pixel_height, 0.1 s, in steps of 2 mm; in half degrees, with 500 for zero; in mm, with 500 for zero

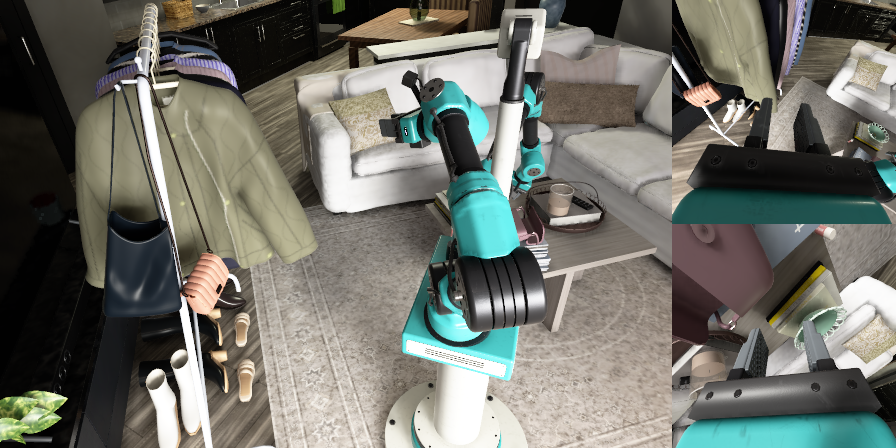R 675 1087 1754, -26 89 38, -89 -37 26, 45. L 95 419 992, -65 27 71, 74 1 67, 29. Camera 1360, -4 56 82, 100 7 0

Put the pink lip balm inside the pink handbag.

R498191134501516492500 L390124471500500500500
